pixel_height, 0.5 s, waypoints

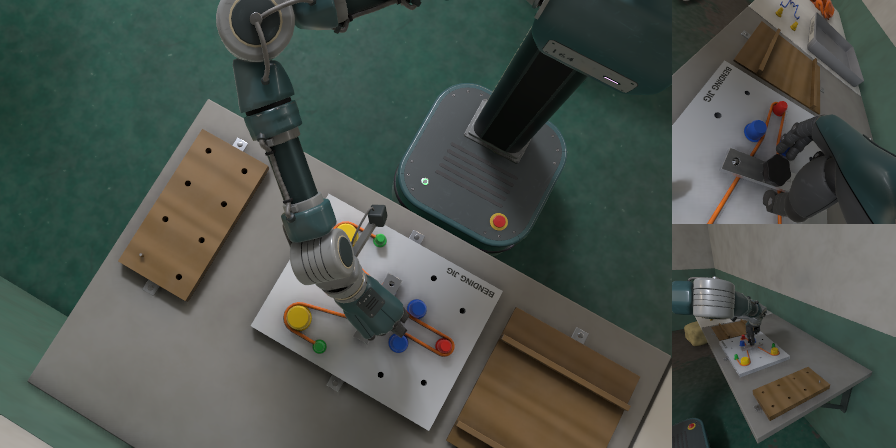R 65 1111 67, -1 100 0, 76 1 -65, 45, tips 15 16 125, 24 77 126, 6 77 125, -10 40 66, -21 39 60. Base. Camera 1184, 0 98 18, 100 0 0

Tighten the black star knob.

R377306071501380500499t500500500i500500500m500500500r500500500l500500499 B500500500
